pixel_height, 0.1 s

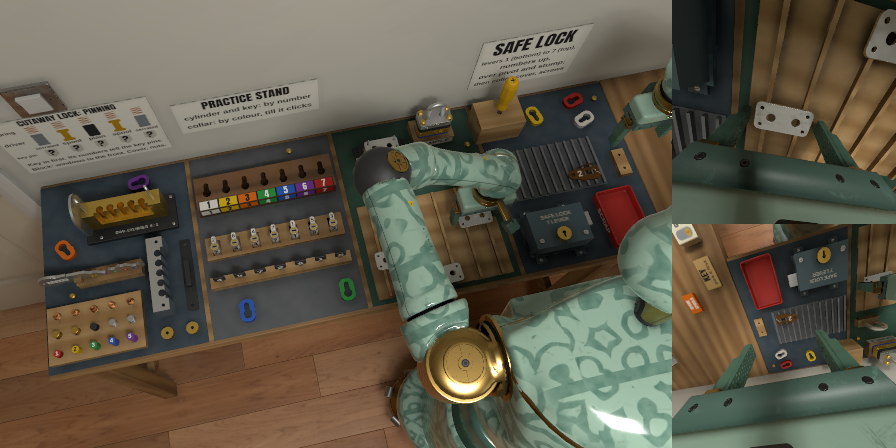R 568 1009 568, 1 100 1, -98 1 -21, 84. L 302 1238 497, 0 100 0, -98 0 -21, 88. Base. Camera 1258, 0 93 36, 100 0 0

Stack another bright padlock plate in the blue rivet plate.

R637134248 L474214020500500500478 B500500500
